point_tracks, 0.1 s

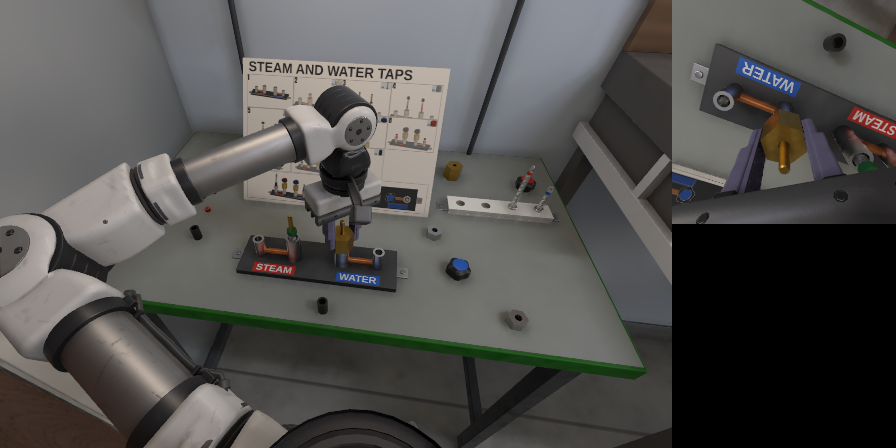R 11 23 577, 0 70 72, -88 34 -33, 36. Base. Head 8 46. Camera 516, 0 -70 -72
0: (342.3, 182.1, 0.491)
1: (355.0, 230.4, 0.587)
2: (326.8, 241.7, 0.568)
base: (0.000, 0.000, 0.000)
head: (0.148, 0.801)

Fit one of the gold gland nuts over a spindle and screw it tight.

0: (342.3, 182.0, 0.491)
1: (354.2, 234.7, 0.579)
2: (327.9, 237.1, 0.575)
